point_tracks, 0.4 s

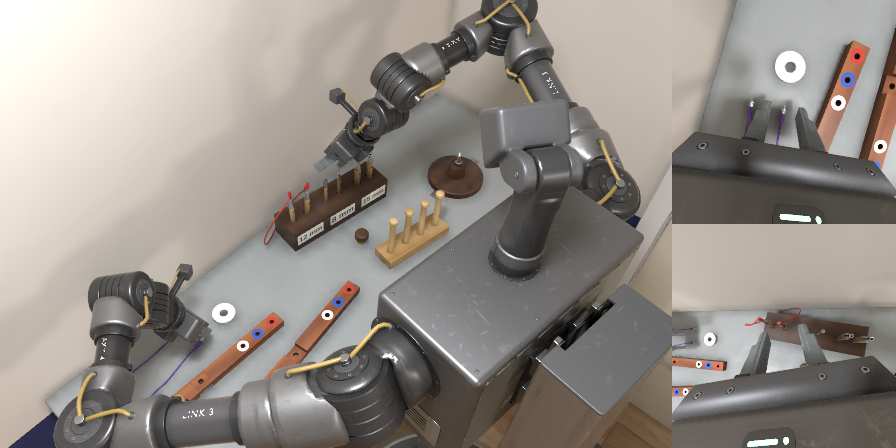R -20 -139 1419, -52 32 79, 49 -64 58, 40. L -282 208 1369, 23 31 92, 82 46 -36, 35. Base. Camera 1246, 1 -64 -77
0: (356.9, 133.0, 1.324)
1: (318.4, 165.5, 1.401)
2: (332.7, 148.8, 1.436)
10: (169.5, 313.9, 1.259)
11: (206.3, 332.1, 1.360)
12: (186.3, 318.3, 1.379)
base: (0.000, 0.000, 0.000)

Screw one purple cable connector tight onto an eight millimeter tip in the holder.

0: (356.3, 133.4, 1.324)
1: (318.7, 166.3, 1.403)
2: (332.2, 148.5, 1.437)
10: (168.8, 316.8, 1.260)
11: (206.0, 336.2, 1.359)
12: (186.5, 322.1, 1.380)
